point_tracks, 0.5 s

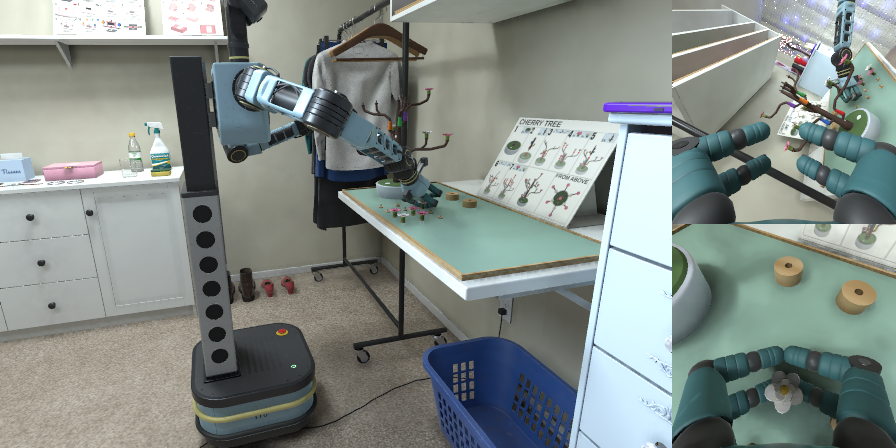R 288 -65 1333, 52 52 68, 71 18 -68, 0, tips 19 -7 109, 19 7 110, -19 13 109, -19 -12 109. L 3 -418 1645, 65 3 -76, -19 97 -13, 24, tips 18 20 109, 19 -20 109, -19 -20 109, -19 20 109. Base. Camera 1168, -3 -96 -29
0: (411.0, 180.0, 1.252)
1: (423.4, 201.9, 1.340)
2: (428.8, 202.8, 1.326)
3: (0.019, -0.007, 0.109)
4: (0.019, 0.007, 0.110)
5: (-0.019, 0.013, 0.109)
6: (-0.019, -0.012, 0.109)
10: (316.8, 120.7, 1.736)
11: (334.8, 121.2, 1.643)
12: (336.9, 110.6, 1.648)
13: (0.018, 0.020, 0.109)
14: (0.019, -0.020, 0.109)
15: (-0.019, -0.020, 0.109)
16: (-0.019, 0.020, 0.109)
base: (0.000, 0.000, 0.000)

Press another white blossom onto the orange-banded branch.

0: (411.2, 173.3, 1.247)
1: (423.7, 195.7, 1.335)
2: (429.2, 196.6, 1.321)
3: (0.019, -0.007, 0.108)
4: (0.019, 0.007, 0.107)
5: (-0.019, 0.008, 0.107)
6: (-0.019, -0.008, 0.107)
